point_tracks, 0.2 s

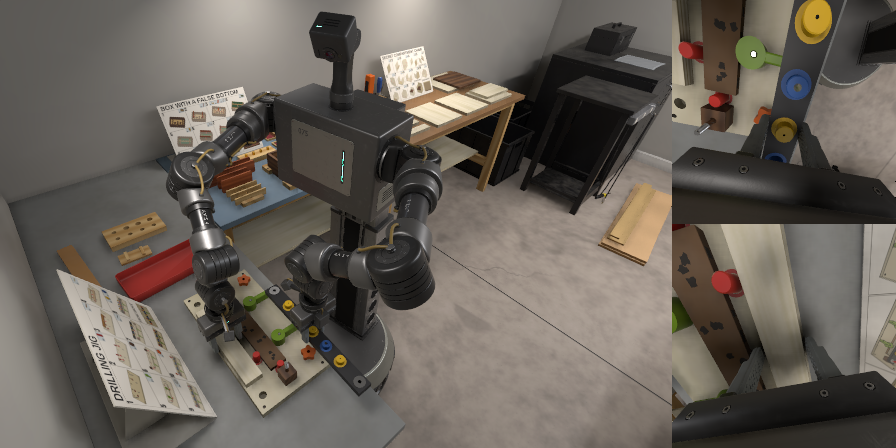R -295 317 1036, -4 77 63, -76 39 -53, 58. L -61 288 1013, -4 77 63, 75 -39 53, 40. Base. Camera 948, 4 -77 -63
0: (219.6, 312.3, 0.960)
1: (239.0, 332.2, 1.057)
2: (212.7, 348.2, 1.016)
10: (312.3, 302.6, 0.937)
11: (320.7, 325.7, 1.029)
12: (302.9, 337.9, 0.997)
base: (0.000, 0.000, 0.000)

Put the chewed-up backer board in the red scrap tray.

0: (222.2, 303.9, 0.951)
1: (241.6, 324.9, 1.048)
2: (215.2, 340.6, 1.006)
10: (312.4, 301.9, 0.936)
11: (319.3, 326.2, 1.025)
12: (304.5, 336.3, 0.999)
